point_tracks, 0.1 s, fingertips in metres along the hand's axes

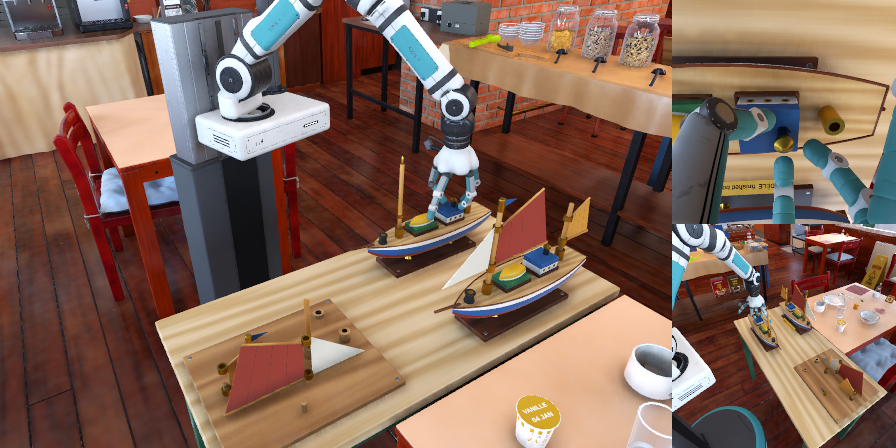R 297 -61 1233, 9 84 53, 92 13 -36, 34, tips 0 -25 146, 110 -36 131, 15 20 146, -15 20 147, -109 -35 132. Base. Camera 713, -2 -86 -51
0: (455.3, 154.9, 1.170)
1: (442.5, 197.5, 1.243)
2: (464.2, 200.0, 1.223)
3 thumb: (0.000, -0.025, 0.146)
4 index: (0.110, -0.036, 0.131)
5 middle: (0.015, 0.020, 0.146)
6 ring: (-0.015, 0.020, 0.147)
7 little: (-0.109, -0.035, 0.132)
base: (0.000, 0.000, 0.000)

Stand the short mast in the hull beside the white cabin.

0: (456.1, 145.6, 1.157)
1: (443.4, 189.3, 1.230)
2: (465.6, 191.6, 1.210)
3 thumb: (0.000, -0.025, 0.147)
4 index: (0.112, -0.036, 0.130)
5 middle: (0.016, 0.020, 0.147)
6 ring: (-0.015, 0.021, 0.147)
7 little: (-0.112, -0.037, 0.130)
